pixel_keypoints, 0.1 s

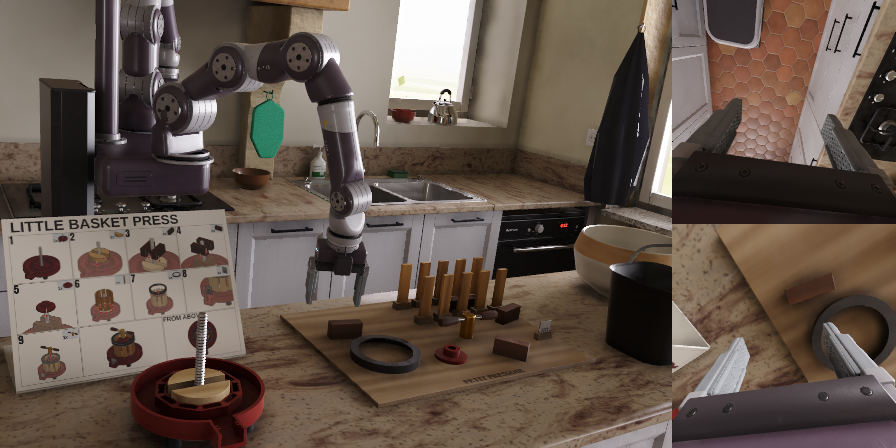R -5 149 1394, -15 89 43, 98 7 19, 88. L -506 -308 2024, -10 96 26, -49 -27 83, 94. Base. Camera 623, 10 -96 -26

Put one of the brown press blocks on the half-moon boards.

R519538529484611525533611533 L331282500 B500500500
